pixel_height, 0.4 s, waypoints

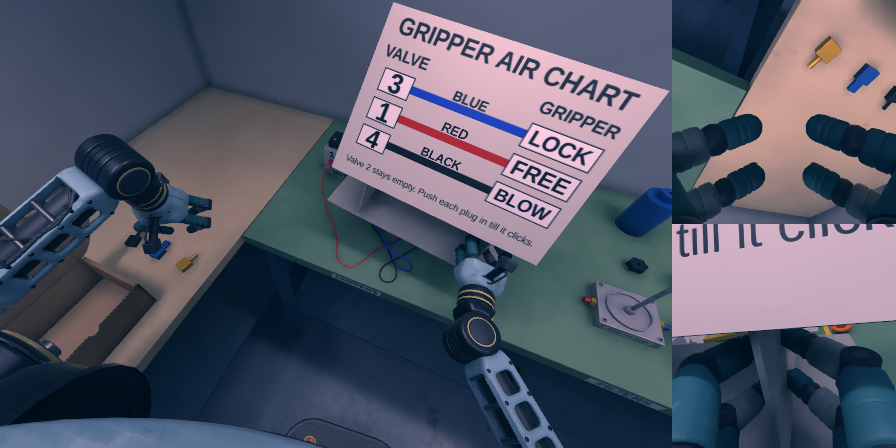R 304 502 350, 41 7 91, 88 22 -41, 0, tips 18 -9 130, 19 4 130, -19 7 131, -19 -5 131. L -307 475 373, -7 95 31, -99 -4 -11, 24, tips 19 20 109, 19 -20 109, -19 -20 109, -19 20 109. Base. Camera 663, 0 79 62, 100 0 0

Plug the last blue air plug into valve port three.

R455242134498496500500t500523487i500476484m500465474r500528481 L183223188500500500499t500500500i500501500m500500500r500500500 B500500500
